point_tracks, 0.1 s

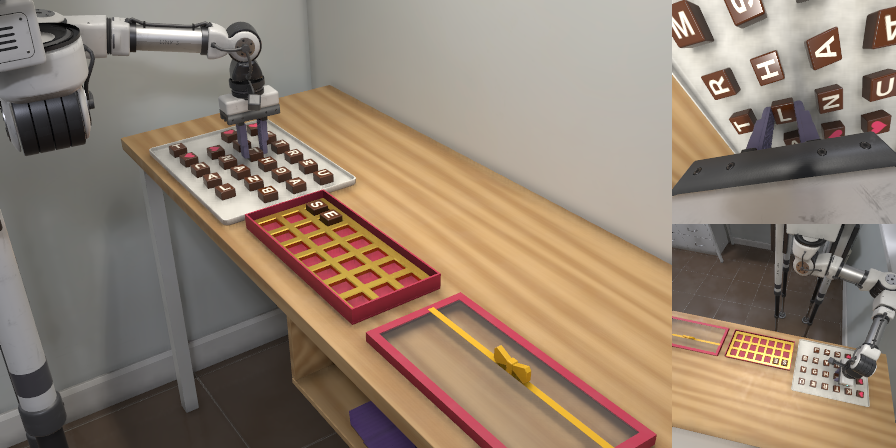R -167 -152 1651, 5 87 50, -89 27 -38, 29. Base. Camera 706, -4 -87 -50
0: (247.1, 92.6, 1.591)
1: (264.3, 145.5, 1.660)
2: (242.0, 151.1, 1.641)
base: (0.000, 0.000, 0.000)

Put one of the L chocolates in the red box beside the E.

0: (246.8, 83.1, 1.580)
1: (263.6, 136.8, 1.649)
2: (242.1, 142.3, 1.630)
